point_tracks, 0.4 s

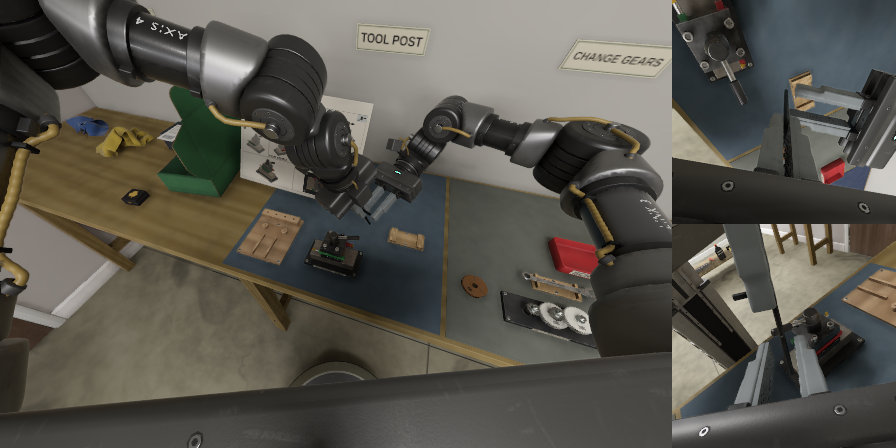R 84 -29 533, -64 76 -6, -67 -52 54, 22. L 57 -31 484, 39 40 83, 65 -76 7, 4. Base. Head -4 51. Camera 559, 0 -62 -78
0: (401.7, 173.1, 0.541)
1: (376.9, 215.2, 0.522)
2: (363.7, 206.6, 0.545)
10: (341.0, 177.1, 0.385)
11: (364.7, 204.7, 0.485)
12: (357.6, 213.1, 0.484)
base: (0.000, 0.000, 0.000)
head: (-0.076, 0.897)

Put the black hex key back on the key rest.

0: (398.7, 176.4, 0.540)
1: (373.9, 218.8, 0.521)
2: (360.7, 210.1, 0.544)
10: (340.9, 177.1, 0.385)
11: (364.1, 205.3, 0.485)
12: (358.1, 212.4, 0.484)
base: (0.000, 0.000, -0.001)
head: (-0.077, 0.897)
